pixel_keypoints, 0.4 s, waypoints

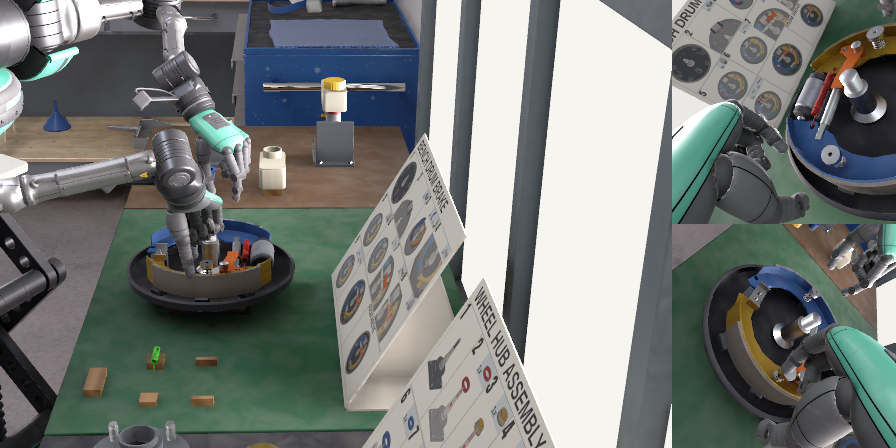R -218 53 1574, 10 92 38, -4 -38 92, 33, tips 15 14 124, 15 80 126, 6 43 74, -10 40 66, -21 39 59. L -195 -58 1808, 6 94 34, -77 -17 61, 28, tips 15 -17 125, 15 -77 125, 6 -44 74, -10 -40 66, -21 -39 60. Base. Camera 800, 2 -92 -39

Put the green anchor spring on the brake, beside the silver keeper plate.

R318516465322641464326615468t500499500i500500500m500500501r500500501l500500501 L373374488370472488392478486t500500500m500500500r500500500l500500500 B500500500
